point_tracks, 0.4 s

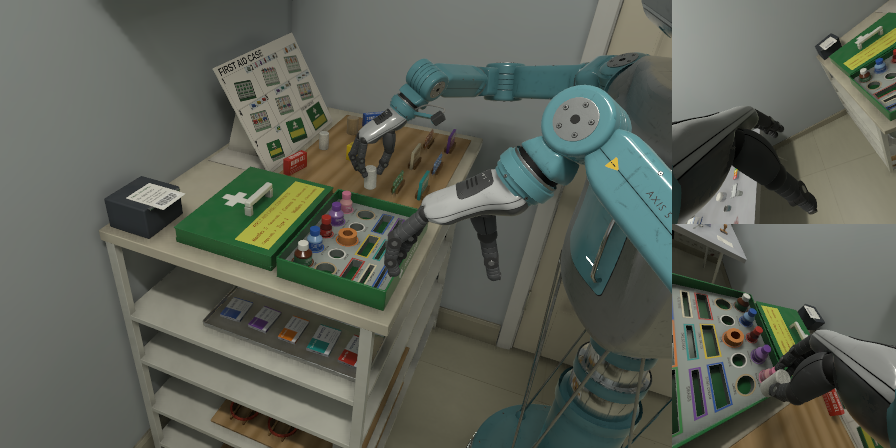R 83 -122 1183, -4 84 55, -98 8 -20, 20, tips 14 33 125, 22 67 127, 3 69 126. L 130 51 636, -4 83 55, 99 10 -8, 96, tips 15 12 123, 21 -106 124, 4 -106 125. Base. Camera 680, 4 -83 -55
0: (376.8, 117.6, 1.118)
1: (380.8, 167.9, 1.187)
2: (363.4, 168.9, 1.179)
3: (0.014, 0.033, 0.125)
4: (0.022, 0.067, 0.127)
5: (0.003, 0.069, 0.126)
10: (460.6, 177.2, 0.570)
11: (492.4, 270.6, 0.632)
12: (394.9, 260.2, 0.640)
13: (0.015, 0.012, 0.123)
14: (0.021, -0.106, 0.124)
15: (0.004, -0.106, 0.125)
base: (0.000, 0.000, 0.000)

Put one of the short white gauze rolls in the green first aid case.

0: (359.4, 137.8, 1.037)
1: (360.9, 190.5, 1.106)
2: (349.5, 192.0, 1.098)
3: (0.014, 0.043, 0.122)
4: (0.022, 0.063, 0.126)
5: (0.004, 0.064, 0.125)
10: (460.5, 177.5, 0.570)
11: (492.2, 270.8, 0.632)
12: (394.8, 260.4, 0.640)
